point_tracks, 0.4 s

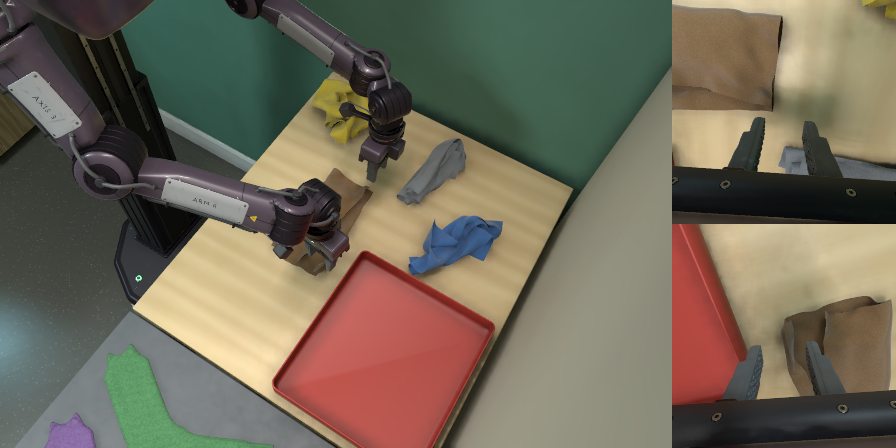R -30 67 1208, 1 50 87, -74 -58 34, 41. L 90 -120 1308, -6 53 85, 53 -70 48, 36. Base. Camera 1957, 2 -48 -88
0: (318.3, 226.9, 1.104)
1: (331.6, 265.3, 1.197)
2: (309.5, 247.3, 1.218)
10: (383.0, 132.5, 1.206)
11: (382.2, 160.1, 1.321)
12: (369.5, 176.9, 1.294)
base: (0.000, 0.000, 0.000)

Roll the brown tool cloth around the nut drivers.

0: (318.2, 227.0, 1.104)
1: (331.5, 265.3, 1.197)
2: (309.4, 247.3, 1.218)
10: (373.8, 134.2, 1.201)
11: (375.1, 157.8, 1.321)
12: (357.6, 180.8, 1.286)
